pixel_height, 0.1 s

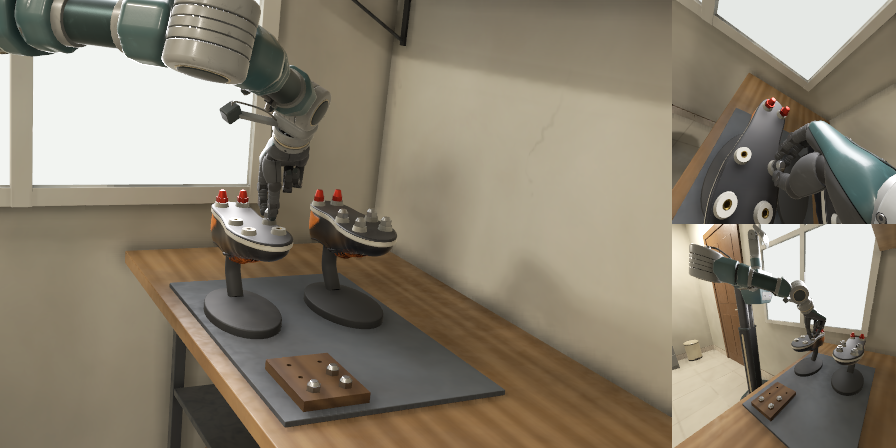R -77 330 1346, 0 100 0, -22 0 97, 12, tips 14 32 124, 23 60 125, 6 59 125, -10 43 56, -22 41 51. Base. Camera 533, 2 25 97, 100 -10 0

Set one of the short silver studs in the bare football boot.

R269208205500493500501t499500500i500501500m500502500r500500500l500500501 B500500500
